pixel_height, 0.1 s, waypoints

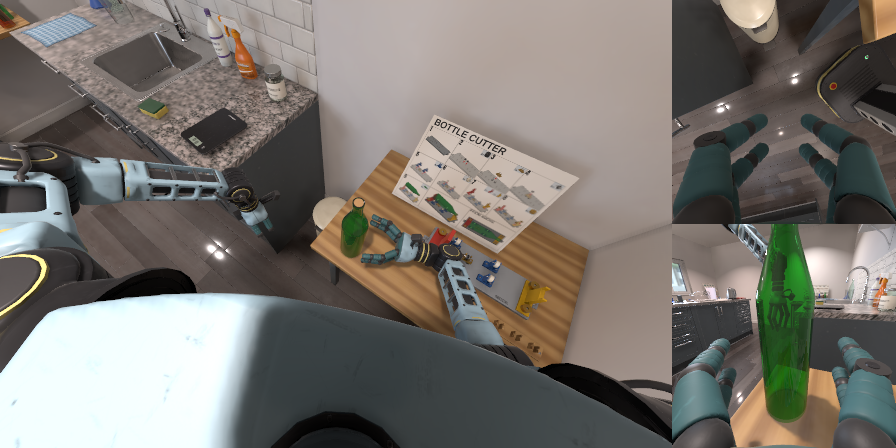R 104 619 259, -96 0 28, 28 0 96, 112, tips 18 -64 131, 19 64 131, -19 64 131, -19 -64 131. L -245 672 331, 0 100 1, 53 0 -84, 33, tips 19 25 131, 19 -25 131, -19 -25 131, -19 25 131. Base. Camera 743, 0 89 45, 100 0 0

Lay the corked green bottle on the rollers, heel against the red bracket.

R353233125500499498500t500500500m500499500r500501500 L262224072500498500501t500501500i500500500m500501500r500500500 B499500500
